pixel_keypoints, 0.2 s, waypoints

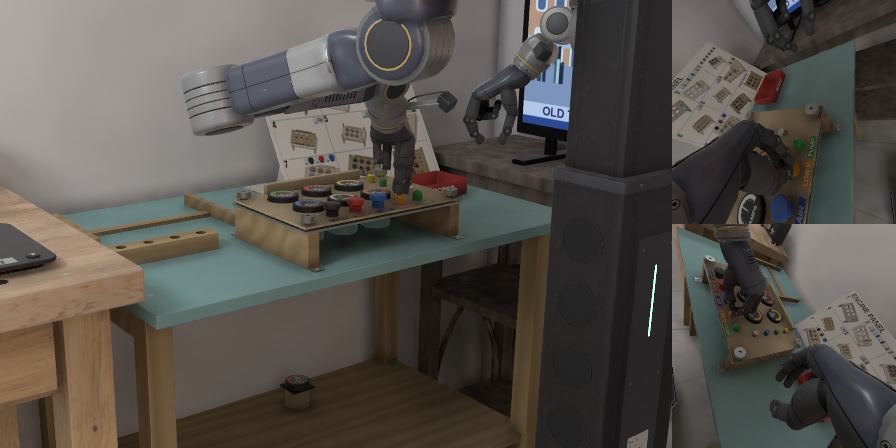R 291 -164 1775, -1 96 27, -97 -7 22, 25, tips 15 27 124, 24 67 125, 6 66 125, -10 40 66, -21 39 59. L 114 -65 1675, -1 96 28, -23 27 -94, 0, tips 15 -43 123, 23 -53 124, 6 -52 122, -10 -40 63, -22 -39 57. Base. Camera 500, 1 -96 -27

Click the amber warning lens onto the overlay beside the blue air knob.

R656273500665370500641368500t500501500i500501500m500500500r500500500l500500500 L565351501562453501564449501t500501500i501500500m500498502r500500501l500500503
